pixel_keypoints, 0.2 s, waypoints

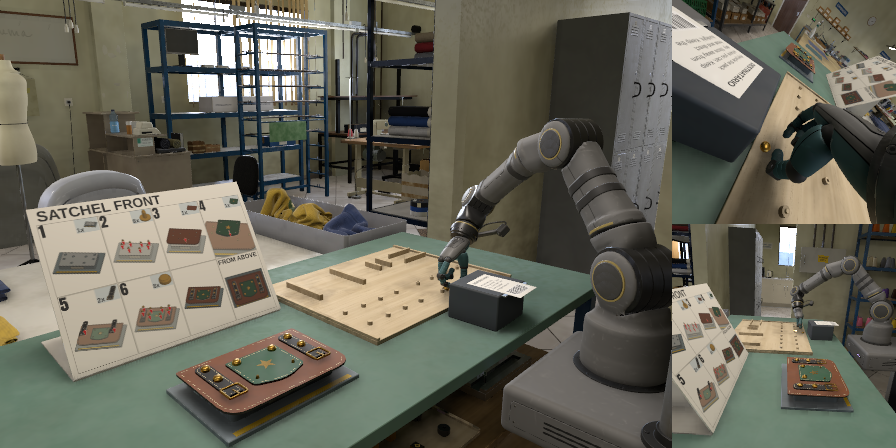R 265 143 1161, 4 100 6, -83 7 -56, 11, tips 14 22 91, 14 56 92, 5 36 62. Base. Camera 450, -1 -97 -24

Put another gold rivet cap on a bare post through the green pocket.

R616527495623604496612608493t500500500i500500500m500500500
